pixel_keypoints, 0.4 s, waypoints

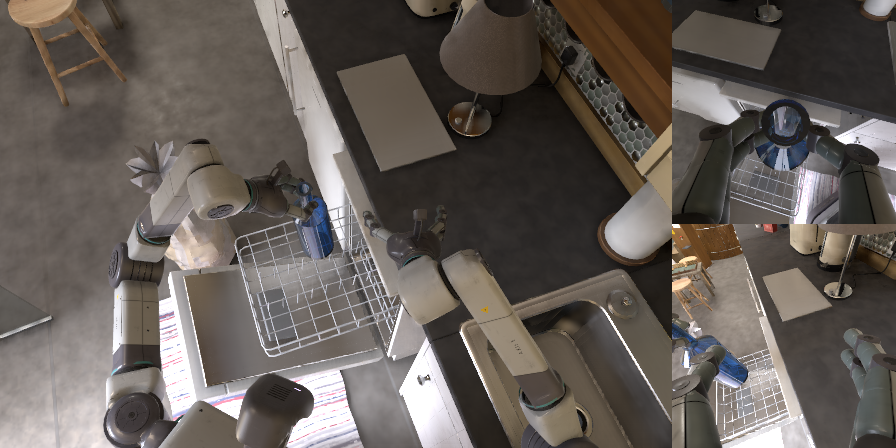R 131 -14 986, -3 -51 86, 100 0 3, 122, tips 0 -70 145, 12 69 147, -12 69 147. L -60 -55 1067, 63 -2 77, 52 75 -41, 20, tips 0 20 145, 12 -13 146, -12 -19 146. Camera 1991, -2 -46 -89

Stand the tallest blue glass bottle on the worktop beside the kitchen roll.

R575556583536489563606491555t500500500i500500500m500500500 L457403448501414458494402452t500474488i500520491m500521492
